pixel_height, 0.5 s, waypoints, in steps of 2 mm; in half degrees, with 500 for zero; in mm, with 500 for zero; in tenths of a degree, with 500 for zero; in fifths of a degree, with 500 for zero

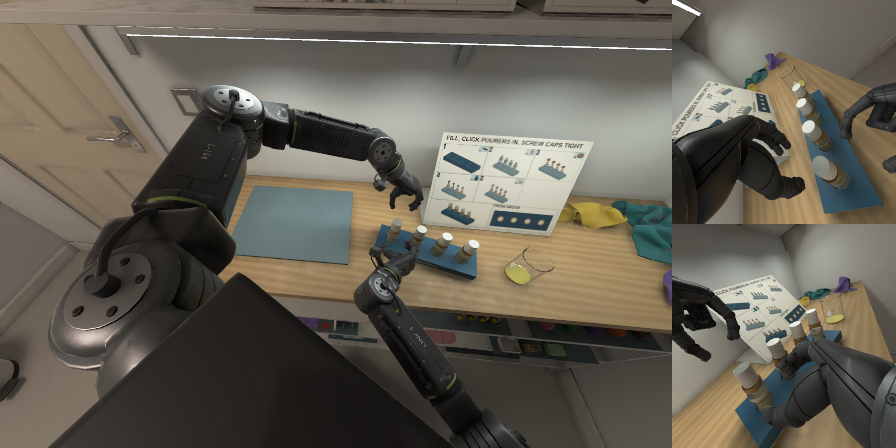R 170 538 338, -4 46 89, 100 1 4, 49, tips 12 8 104, 20 69 105, 5 69 105, -8 34 52, -18 33 48. L 188 470 428, 0 100 -1, -100 0 5, 39, tips 14 -13 105, 20 -65 106, 5 -65 105, -8 -34 51, -18 -33 47. Base. Head 36 52. Camera 1480, 0 79 61, 100 0 0

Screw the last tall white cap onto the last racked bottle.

R390257501502480499501t500501500m500500500r500499503l501499502 L410177528500500500499t499499500i500500500m500500500r500500504l500500503 B500500500
